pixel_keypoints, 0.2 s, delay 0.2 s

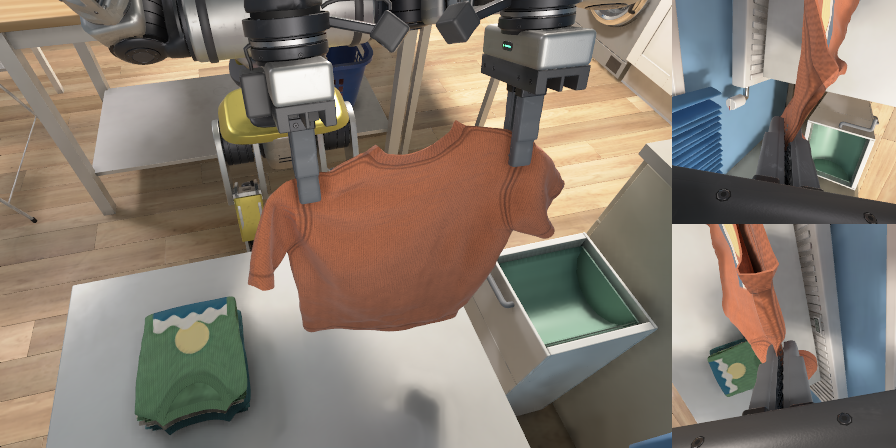R -27 -35 409, 8 87 49, 22 47 -86, 2. L 191 -76 443, 8 87 49, -12 -48 87, 3. Base. Camera 1439, 1 -62 -79

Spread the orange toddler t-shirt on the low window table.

R453222445470430436473439442 L708180451686374450700385437 B500500500
